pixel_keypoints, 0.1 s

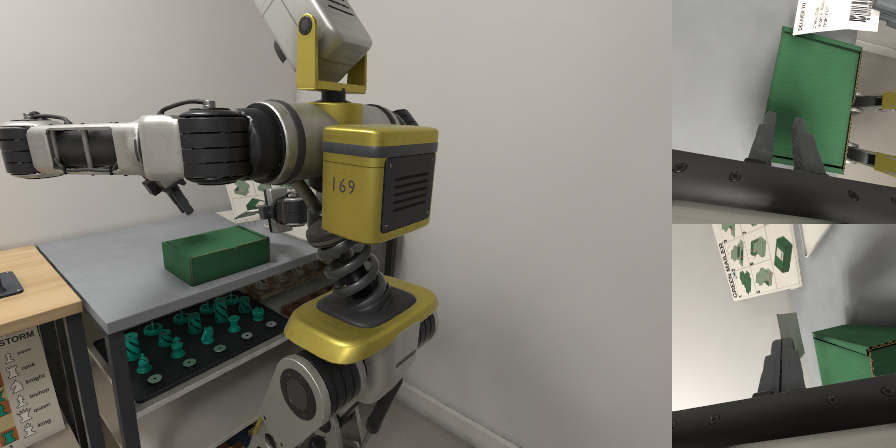R -194 -42 1052, -50 -6 86, 13 98 15, 0. L -388 -40 986, 32 74 60, 72 22 -66, 19. Base. Camera 1217, 3 -96 -29

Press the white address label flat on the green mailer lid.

R425487456410479461411489461 L322418500 B500500500
